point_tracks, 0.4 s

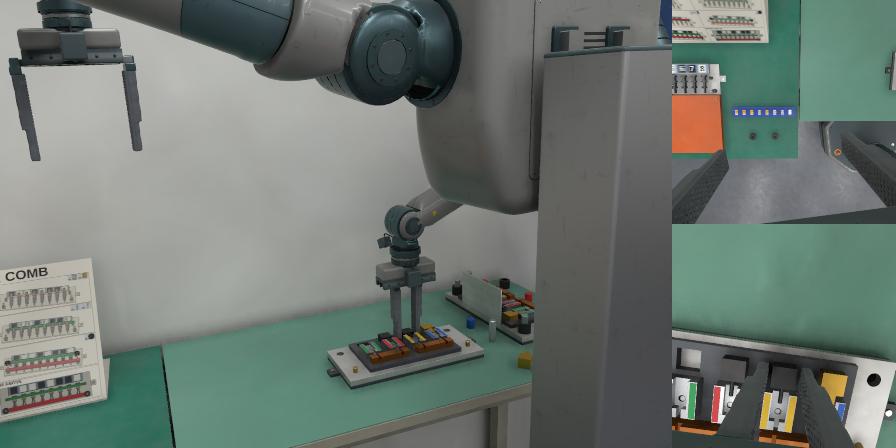R 164 247 1280, 5 97 25, 94 -13 33, 35. L -369 -114 819, 5 97 25, 88 -16 45, 128. Base. Camera 608, -5 -97 -25
0: (404.7, 280.6, 1.250)
1: (395.0, 331.5, 1.271)
2: (416.3, 326.9, 1.289)
10: (73.0, 62.5, 0.789)
11: (138.4, 141.6, 0.852)
12: (30.7, 151.6, 0.785)
base: (0.000, 0.000, 0.000)

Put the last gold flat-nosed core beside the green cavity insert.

0: (405.4, 276.0, 1.246)
1: (396.2, 327.0, 1.268)
2: (416.5, 322.6, 1.285)
